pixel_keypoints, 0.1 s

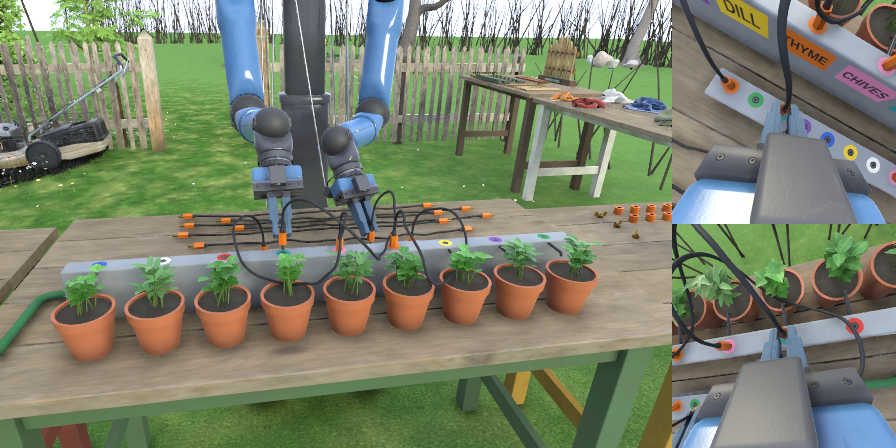R -103 12 882, 12 95 -28, -98 8 -16, 12. L 73 11 1047, 32 92 -21, -86 19 -47, 12. Base. Camera 518, 2 -91 -40

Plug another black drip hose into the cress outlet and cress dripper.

R440422501451508499440510502 L515435503528508504535506499 B500500500
